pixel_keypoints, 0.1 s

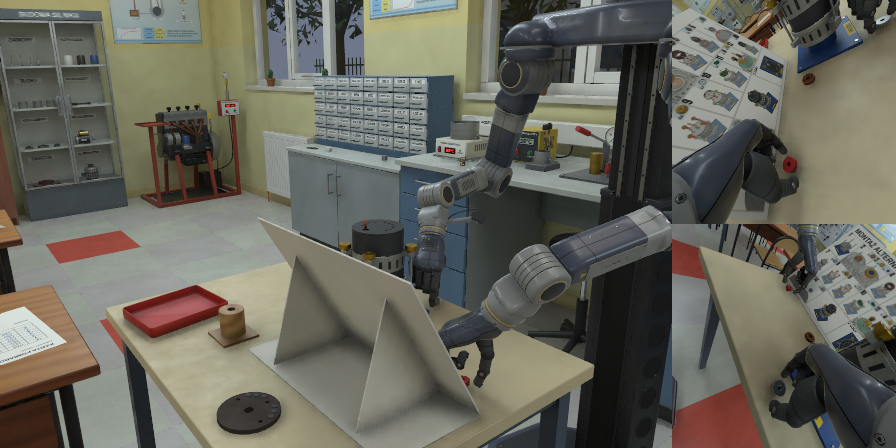R 224 166 1271, 3 96 28, -30 27 -92, 23, tips 15 21 124, 15 73 125, 6 44 74, -10 40 66, -21 39 59. L 215 257 943, 4 96 28, 89 10 -45, 22, tips 15 -21 124, 15 -73 126, 6 -44 74, -10 -40 66, -21 -39 59. Base. Camera 1360, -3 -96 -28

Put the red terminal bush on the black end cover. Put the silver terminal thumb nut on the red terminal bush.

R597535501597605499595614504t500500500i500500500m500500501r500500501l501499500 L627632502638732500610723503t500500500i500499500m500500500r500500500l500500500 B500500500
